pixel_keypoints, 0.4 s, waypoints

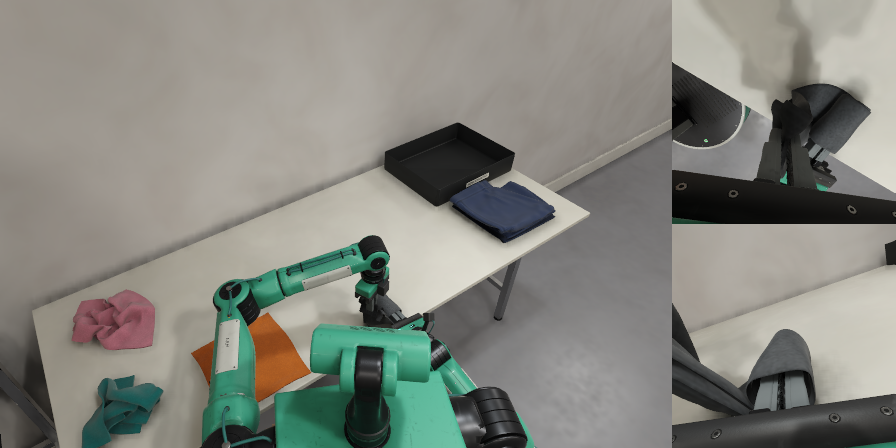R 164 264 1466, -55 -53 65, 83 -26 49, 4. L 103 233 1356, 3 76 65, 56 -55 62, 7. Base. Camera 2039, -3 -76 -65

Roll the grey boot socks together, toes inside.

R573665497547627498550625495 L535568503537608501533613505 B500500500
